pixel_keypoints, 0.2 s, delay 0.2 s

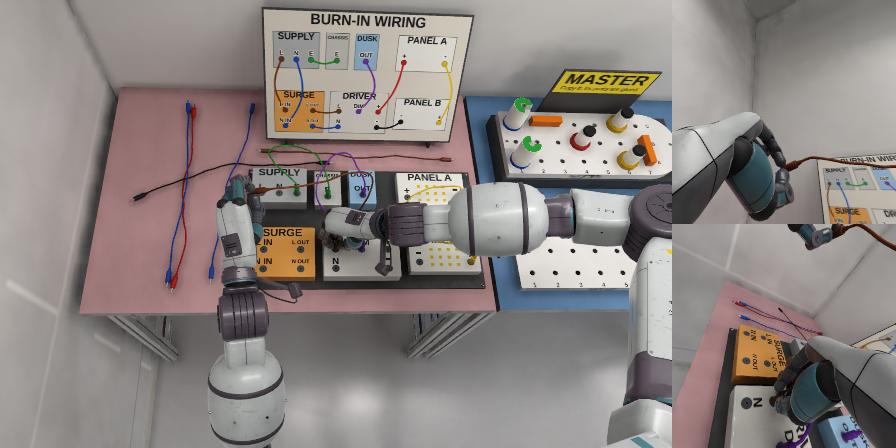R 5 44 1223, -14 38 91, -87 -50 7, 0, tips 21 46 152, 34 72 155, 9 60 154. L -167 -68 1005, 9 -65 75, 34 73 59, 0, tips 25 -44 133, 27 -70 135, 9 -56 78. Base. Camera 1201, 7 -41 -91

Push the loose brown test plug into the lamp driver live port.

R508500510505531509497525509t501508498i499496499m499497499 L401506500t500496499i501505497m500500501 B500500500
